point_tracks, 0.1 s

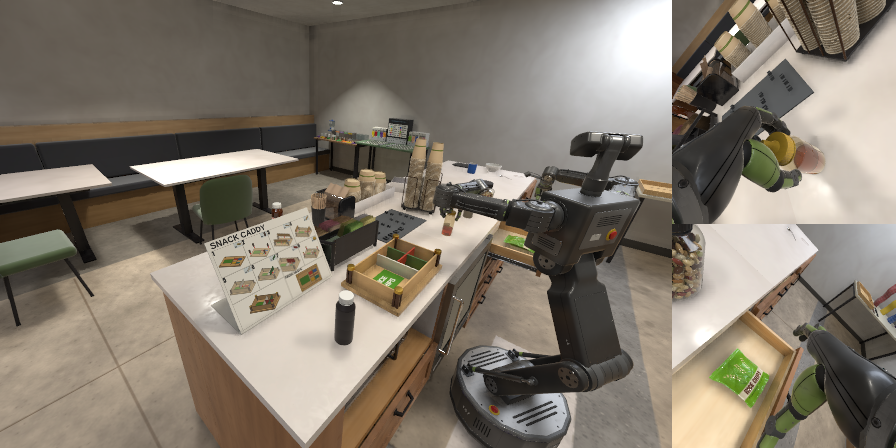R 1206 -136 1693, -4 91 42, 57 -32 75, 96, tips 15 -37 106, 21 130 107, 4 130 108, -12 131 104, -31 125 84. L 612 -39 1504, -4 90 43, 74 32 -59, 50, tips 15 -11 124, 24 -78 126, 6 -76 126, -10 -40 66, -21 -40 60. Base. Camera 888, 4 -90 -43
0: (541.5, 181.3, 1.643)
1: (534.1, 203.1, 1.650)
2: (534.8, 198.1, 1.737)
3: (0.015, -0.037, 0.106)
4: (0.021, 0.130, 0.107)
5: (0.004, 0.130, 0.108)
6: (-0.012, 0.131, 0.104)
7: (-0.031, 0.125, 0.084)
10: (454.0, 194.6, 1.452)
11: (455.5, 217.8, 1.483)
12: (442.6, 213.8, 1.525)
13: (0.015, -0.011, 0.124)
14: (0.024, -0.078, 0.126)
15: (0.006, -0.076, 0.126)
16: (-0.010, -0.040, 0.066)
17: (-0.021, -0.040, 0.060)
base: (0.000, 0.000, 0.000)

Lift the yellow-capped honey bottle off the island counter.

0: (540.7, 185.0, 1.681)
1: (532.2, 206.0, 1.691)
2: (535.3, 201.4, 1.772)
3: (0.015, -0.036, 0.107)
7: (-0.030, 0.125, 0.084)
10: (454.0, 194.4, 1.452)
11: (453.9, 217.1, 1.488)
12: (444.3, 214.2, 1.519)
13: (0.017, -0.036, 0.121)
14: (0.023, -0.067, 0.124)
15: (0.006, -0.068, 0.123)
16: (-0.010, -0.040, 0.063)
17: (-0.021, -0.040, 0.058)
